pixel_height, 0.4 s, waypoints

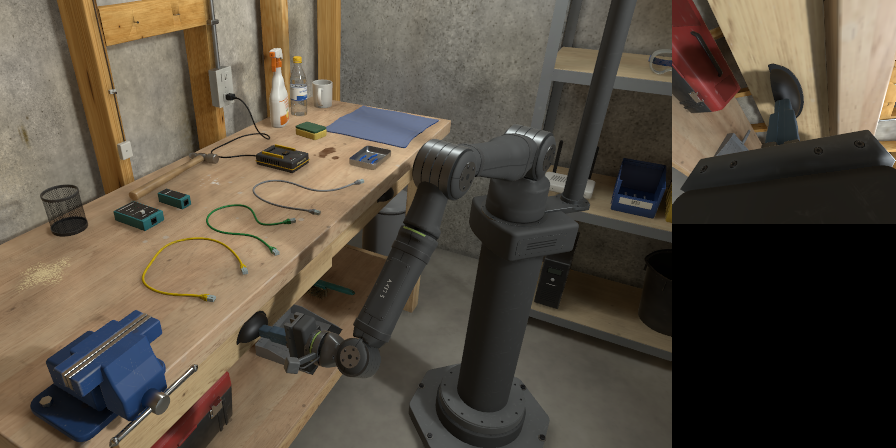R -148 755 836, -86 14 49, -12 -99 7, 0. Camera 800, 0 50 86, 100 0 0

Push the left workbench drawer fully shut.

R258327045500501500501
